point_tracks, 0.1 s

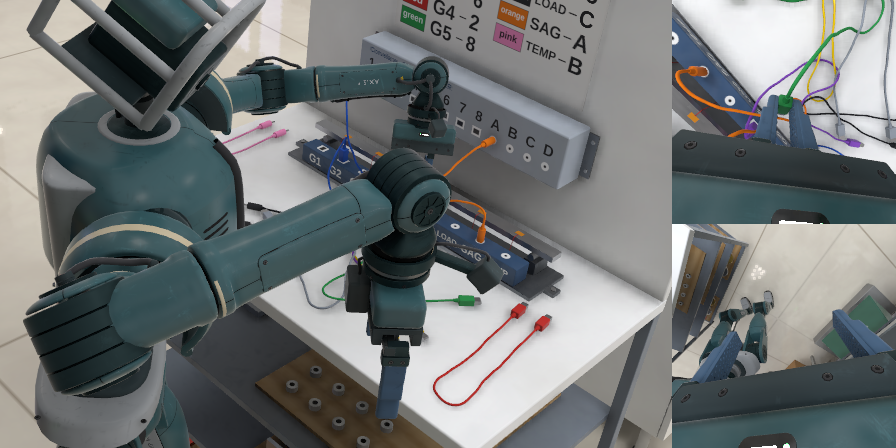R 46 141 1005, -8 82 56, 5 57 -82, 110. L 147 -64 1813, -10 95 30, -99 -11 3, 15. Base. Camera 1090, 8 -82 -56
0: (395.0, 268.3, 0.938)
1: (375.6, 321.0, 1.059)
2: (386.9, 409.2, 0.952)
10: (423.9, 123.5, 1.777)
11: (406.1, 186.7, 1.814)
12: (425.1, 188.9, 1.813)
base: (0.000, 0.000, 0.000)

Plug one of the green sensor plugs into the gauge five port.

0: (394.8, 268.3, 0.938)
1: (375.4, 321.1, 1.059)
2: (386.7, 409.1, 0.952)
10: (407.2, 114.3, 1.811)
11: (399.8, 179.7, 1.829)
12: (410.5, 179.7, 1.832)
